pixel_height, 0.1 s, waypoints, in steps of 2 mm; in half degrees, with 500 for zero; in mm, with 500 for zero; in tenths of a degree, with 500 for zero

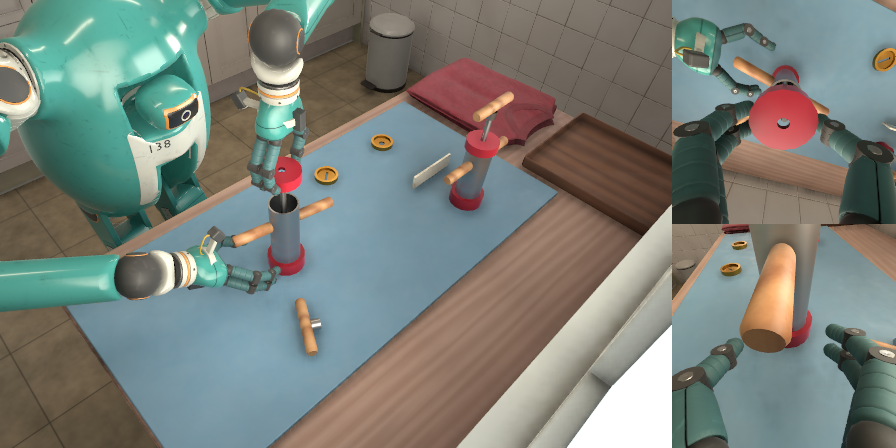R -122 760 609, 68 48 55, 63 0 -78, 87, tips 0 -53 146, 12 51 146, -12 51 146. L -67 572 644, 0 100 -1, 51 1 86, 59, tips 0 39 145, 12 -38 146, -12 -37 146. Base. Camera 1683, 3 73 68, 100 -4 0

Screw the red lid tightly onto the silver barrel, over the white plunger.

R255257462501501500501t500500500i500500500m500500500 L282180546500501500485t500464489i500527494m500529493 B500500500
